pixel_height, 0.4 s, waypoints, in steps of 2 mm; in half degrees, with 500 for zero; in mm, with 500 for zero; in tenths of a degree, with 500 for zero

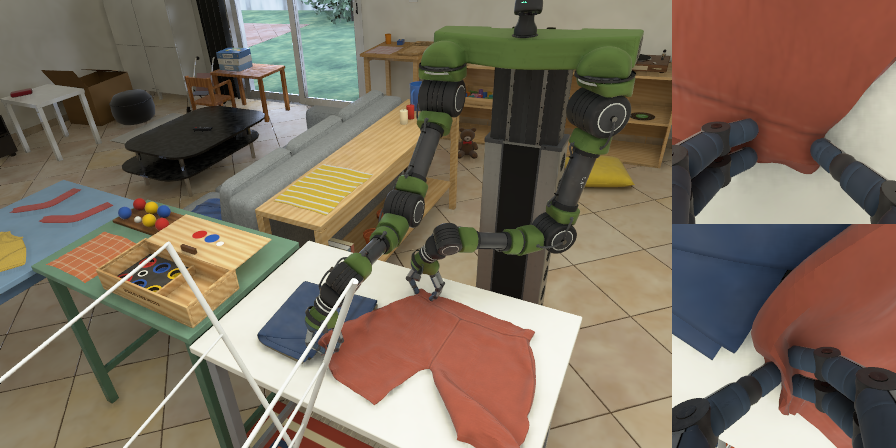R -123 1022 1015, -1 100 0, 98 1 21, 2, tips 0 -9 143, 12 10 145, -12 9 144. L 188 1053 1267, 0 100 0, -84 0 54, 38, tips 0 28 146, 12 -27 146, -12 -27 146. Base. Camera 1852, -5 52 85, 100 9 0

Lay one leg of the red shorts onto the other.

R325349415500500500498t500523486i500481491m500482491 L424292398500500500462t500477492i500518495m500518495 B500500500
